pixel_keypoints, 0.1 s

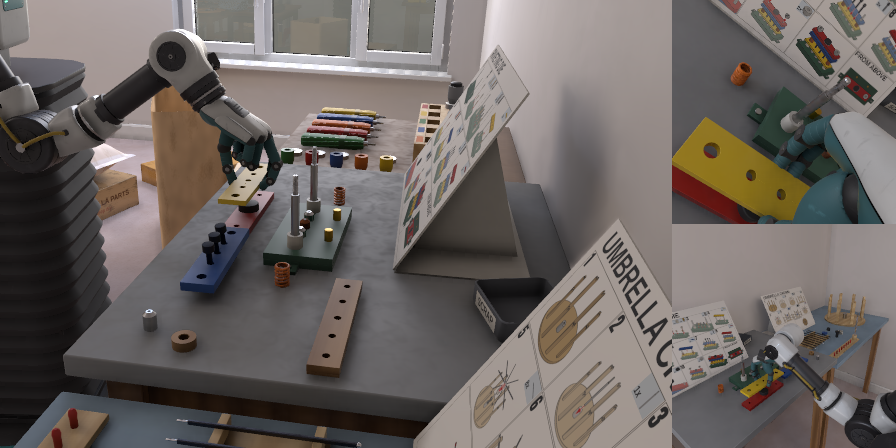R -144 -75 1083, -4 92 40, 99 10 -13, 38, tips 15 21 124, 23 74 125, 6 74 125, -10 43 56, -22 42 51. Base. Camera 1232, 3 -92 -40

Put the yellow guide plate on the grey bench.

R411345510399449508425452510t503531490i499484496m500485495r500500500l500500500 B500500500
